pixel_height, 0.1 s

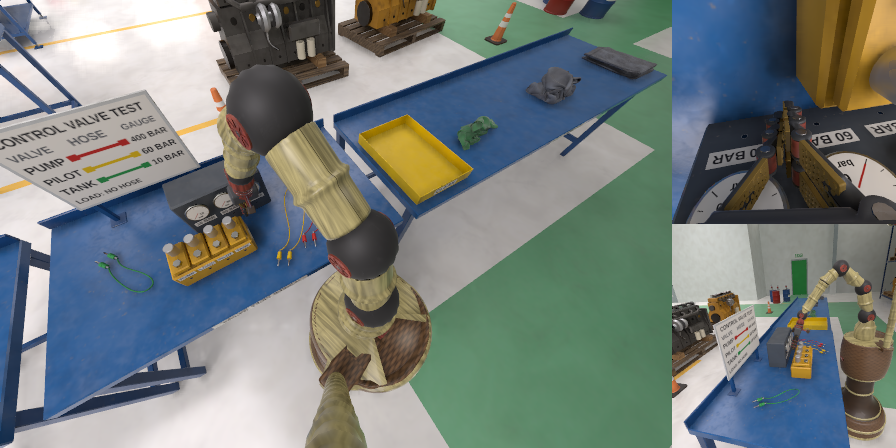R -362 761 504, -29 95 14, -83 -18 -53, 0. Base. Camera 822, 0 87 50, 100 0 0

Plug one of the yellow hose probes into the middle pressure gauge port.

R244207062500500500501 B500500500
